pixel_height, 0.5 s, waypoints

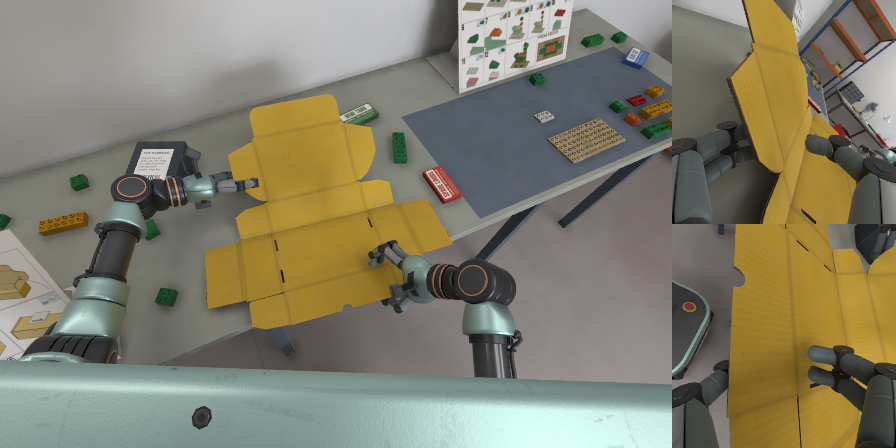R 86 657 253, -61 72 34, -22 -56 80, 46, tips 0 -32 129, 12 31 131, -12 31 131. L -183 594 457, 86 29 42, 50 -63 -59, 40, tips 0 29 129, 12 -28 131, -12 -28 130. Base. Head 2 60. Camera 683, 0 87 50, 100 0 0

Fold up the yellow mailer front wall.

R376275026500500500501t500500501i500500500m500500501 L230192120495506541499t500499500i500500500m500500501 B500500500
